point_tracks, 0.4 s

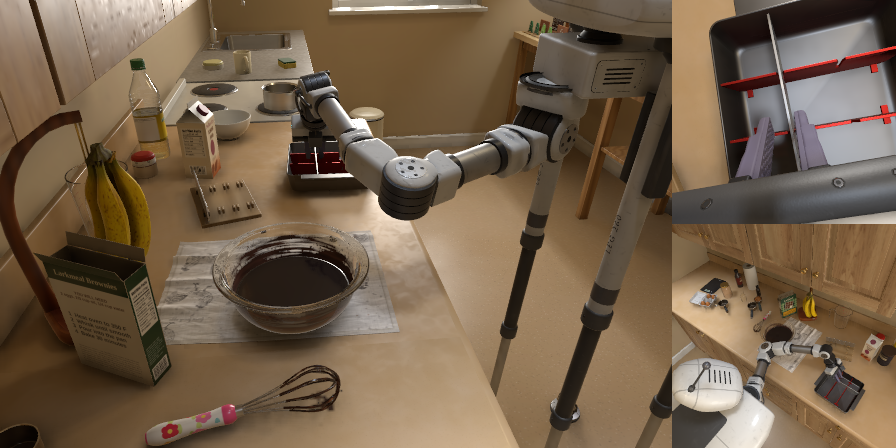R -55 -183 1260, -4 50 86, 100 -4 7, 22. Base. Camera 559, -1 -86 -51
0: (314.0, 120.3, 1.157)
1: (305.5, 152.2, 1.259)
2: (321.9, 151.7, 1.262)
base: (0.000, 0.000, 0.000)

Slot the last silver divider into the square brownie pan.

0: (283.1, 116.1, 1.080)
1: (274.7, 150.9, 1.180)
2: (292.1, 149.7, 1.186)
